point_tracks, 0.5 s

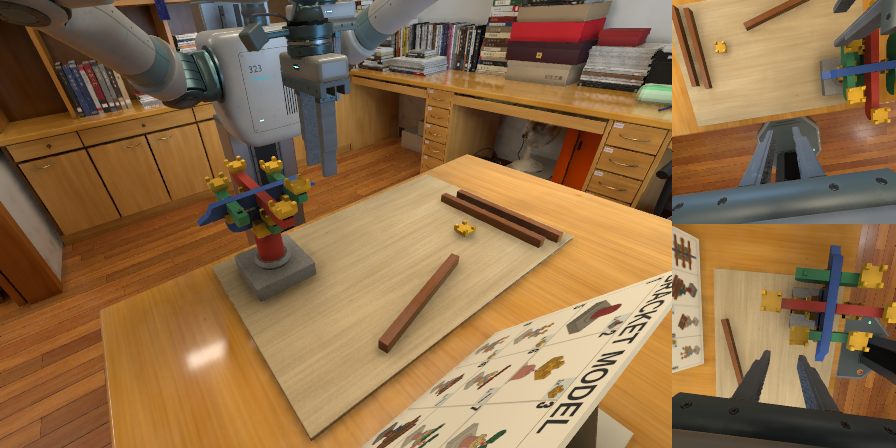R -25 -103 552, 6 83 56, -51 -46 73, 46. L -17 -274 698, 6 83 56, -83 36 -44, 30. Base. Camera 1223, -7 -83 -56
0: (312.8, 86.9, 0.484)
1: (329.8, 168.4, 0.528)
2: (311.2, 156.0, 0.576)
10: (322.1, 30.3, 0.631)
11: (317.1, 97.3, 0.687)
12: (336.5, 93.0, 0.708)
base: (0.000, 0.000, 0.000)

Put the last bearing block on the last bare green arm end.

0: (394.0, 85.8, 0.529)
1: (403.9, 161.0, 0.572)
2: (380.9, 150.2, 0.620)
10: (360.4, 35.8, 0.674)
11: (353.0, 98.4, 0.731)
12: (370.2, 94.1, 0.752)
